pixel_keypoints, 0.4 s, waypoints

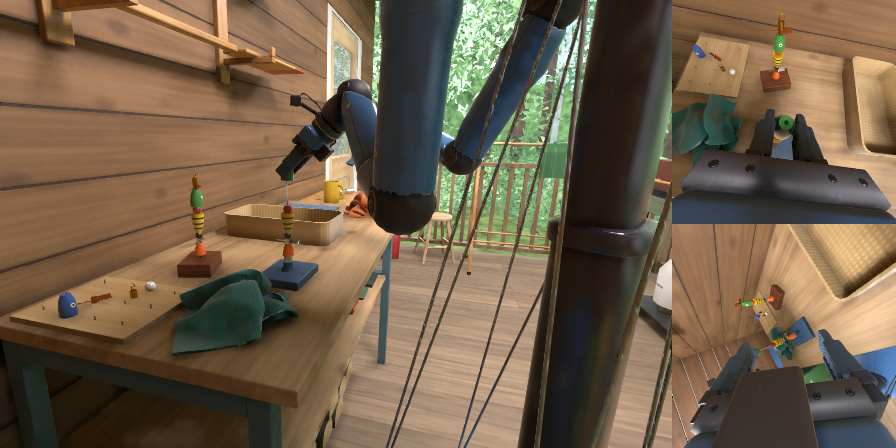R 25 -226 1108, -70 68 -22, 45 67 59, 94. L -114 -124 853, -68 62 38, 32 -22 92, 27. Base. Camera 348, 2 -97 -24

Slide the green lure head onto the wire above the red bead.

R534350500 L484368502453422497446423506 B500500500
